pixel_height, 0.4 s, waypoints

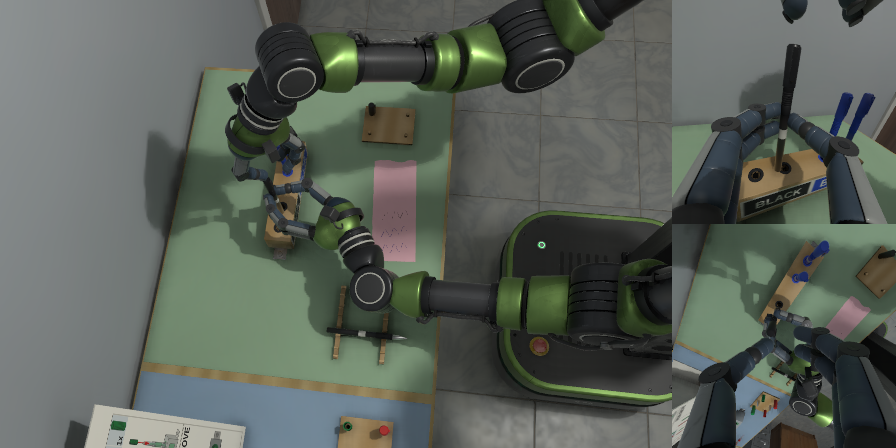R -179 916 428, 0 100 1, 84 0 54, 22, tips 0 -20 146, 12 19 147, -12 19 147. L -191 1020 419, -89 -2 45, 45 -3 89, 4, tips 0 11 145, 12 -10 147, -12 -10 146. Base. Camera 1145, -8 94 34, 100 9 0

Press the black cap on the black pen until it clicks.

R272165228500500500501t500499500i500500500m500500500 L276191124500501500496t500483492i500514493m500513494 B500500500
